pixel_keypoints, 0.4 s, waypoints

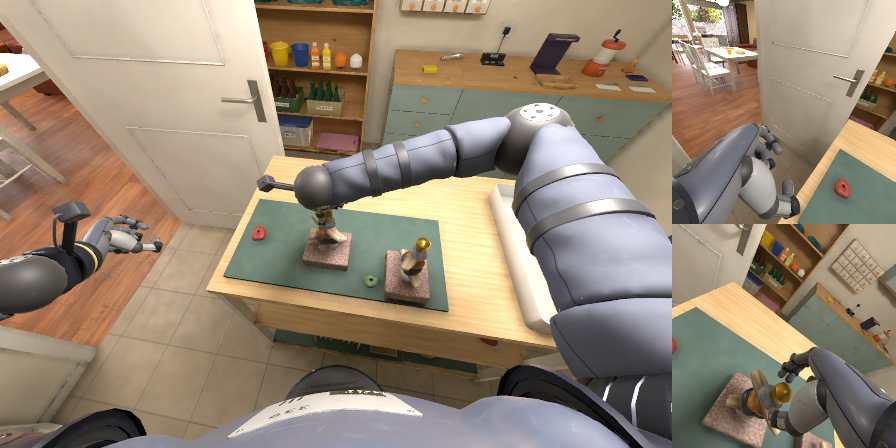R -26 -26 611, 0 60 80, 20 -79 59, 44, tips 14 17 124, 24 77 125, 7 76 125, -10 40 66, -21 39 59. L -396 22 525, 41 6 91, 77 51 -38, 24, tips 16 -20 106, 17 -74 108, 6 -43 74, -10 -40 66, -21 -39 60. Base. Head -5 53. Camera 683, 0 -60 -80

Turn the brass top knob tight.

R488430499494495505486472494t501505500i500495500m500495500r500500500l500500500 L244512500326523497314505502t500500501m500500500r500500500l500500500 B500500500 E500500
